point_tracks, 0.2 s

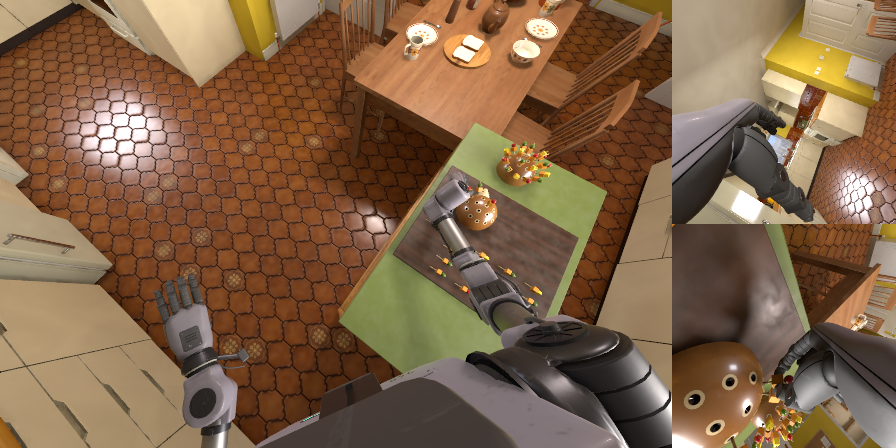R 500 -123 844, 92 6 39, -29 -55 78, 0, tips 13 37 122, 21 57 125, 5 45 63, -12 43 56, -28 40 51. L -355 186 549, -63 -27 73, -1 94 34, 96, tips 15 12 123, 26 -105 124, 5 -106 125, -16 -106 122, -40 -102 103. Base. Camera 841, 0 -32 -95
0: (444.4, 186.3, 0.797)
1: (469.7, 191.5, 0.836)
2: (465.7, 189.2, 0.852)
3: (0.013, 0.037, 0.122)
4: (0.021, 0.057, 0.125)
5: (0.005, 0.045, 0.063)
6: (-0.012, 0.043, 0.056)
7: (-0.028, 0.040, 0.051)
10: (199.6, 329.0, 0.462)
11: (195.1, 317.7, 0.569)
12: (185.0, 278.7, 0.529)
13: (0.015, 0.012, 0.123)
14: (0.026, -0.105, 0.124)
15: (0.005, -0.106, 0.125)
16: (-0.016, -0.106, 0.122)
17: (-0.040, -0.102, 0.103)
base: (0.000, 0.000, 0.000)

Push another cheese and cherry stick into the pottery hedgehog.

0: (444.8, 187.2, 0.799)
1: (470.1, 192.5, 0.837)
2: (466.1, 190.2, 0.853)
3: (0.015, 0.042, 0.121)
4: (0.020, 0.050, 0.123)
7: (-0.027, 0.039, 0.051)
10: (199.8, 329.7, 0.462)
11: (195.3, 318.3, 0.569)
12: (185.3, 279.3, 0.529)
